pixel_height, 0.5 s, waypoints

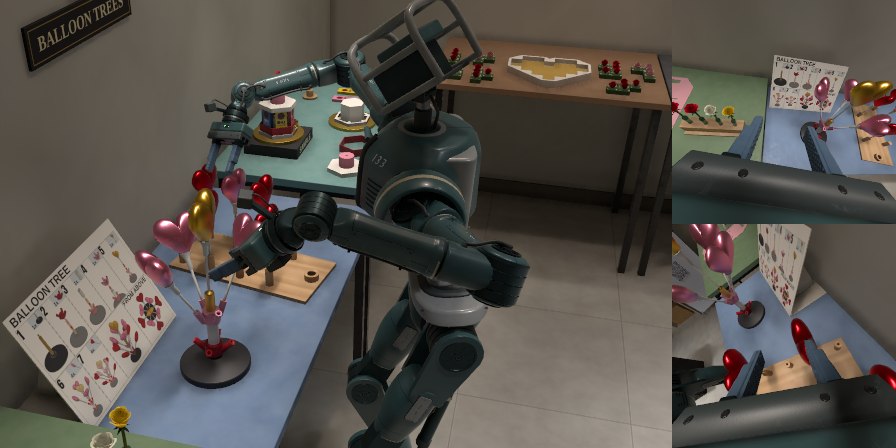R -294 911 1824, -26 70 -67, -84 19 52, 57. L -178 734 1109, -72 62 31, 39 0 92, 57. Base. Camera 1217, 0 51 86, 100 -1 0

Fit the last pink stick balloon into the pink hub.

R239167235504485521500 L227262483
